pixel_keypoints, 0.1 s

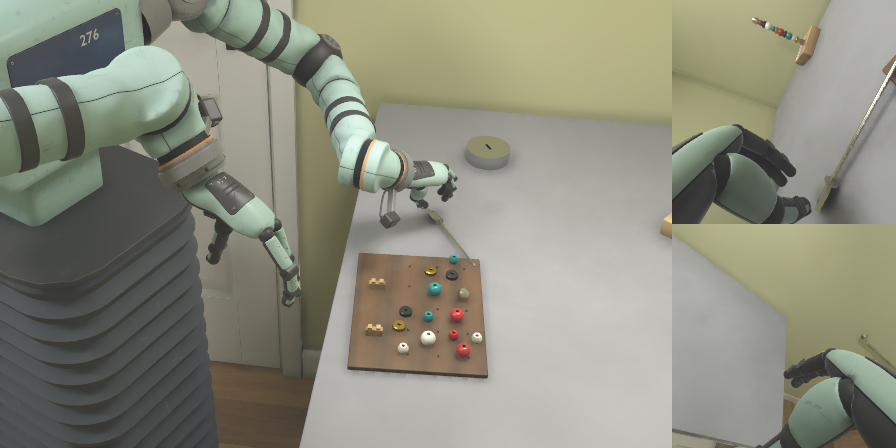R -84 49 884, -1 80 60, 84 33 -44, 81, tips 13 -10 103, 18 89 104, 3 90 105. L 161 -41 1447, 15 44 88, -90 42 -6, 22, tips 13 -22 105, 17 -57 106, 3 -57 105. Base. Camera 875, 0 -80 -60

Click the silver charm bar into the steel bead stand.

R409422500377546500456599500 L594406501584471501610454501t500500500i500500500m500500500 B500500500
